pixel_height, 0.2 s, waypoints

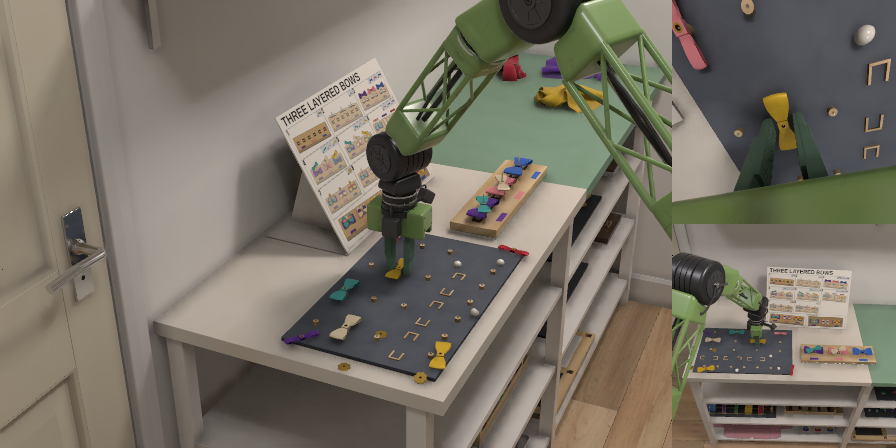R 90 898 1579, 0 100 0, 89 0 -46, 24. Base. Camera 910, -1 45 89, 100 3 0

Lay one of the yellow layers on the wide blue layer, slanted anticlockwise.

R399270012500500500476 B500500500
